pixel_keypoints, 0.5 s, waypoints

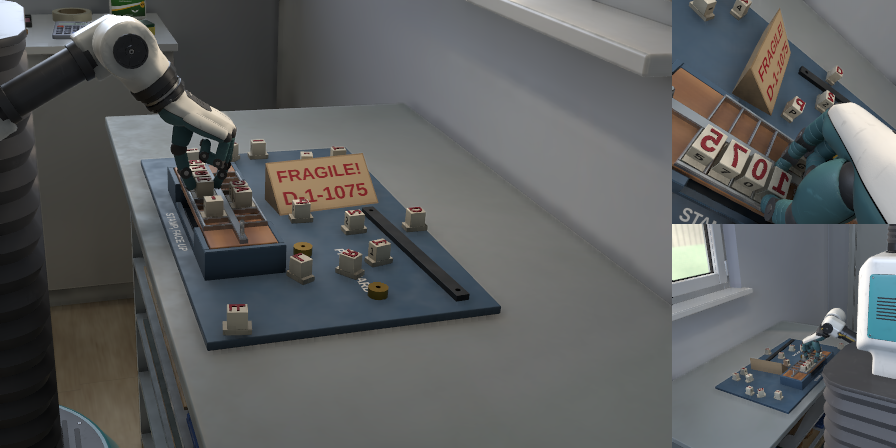R -183 -62 1258, -5 91 42, 95 -8 29, 13, tips 15 25 125, 15 62 126, 7 45 63, -10 43 56, -22 42 51. Base. Camera 548, 5 -91 -41

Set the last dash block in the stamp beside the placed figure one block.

R370290495354415493388412497t500491500i500515499m499498509r500497507l500498504 B500500500
